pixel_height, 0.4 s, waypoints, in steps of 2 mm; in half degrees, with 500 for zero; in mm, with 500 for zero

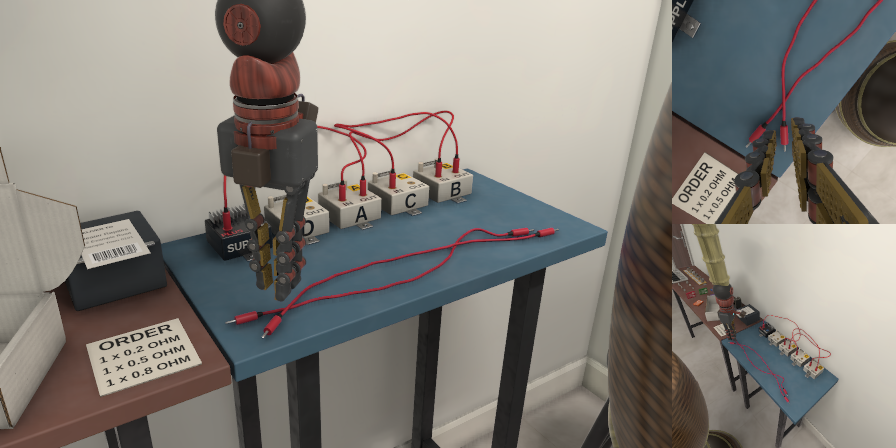R -72 351 591, -1 100 3, 93 2 -38, 17. Camera 1179, 0 44 90, 100 1 0

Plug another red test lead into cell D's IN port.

R272296401496501500500
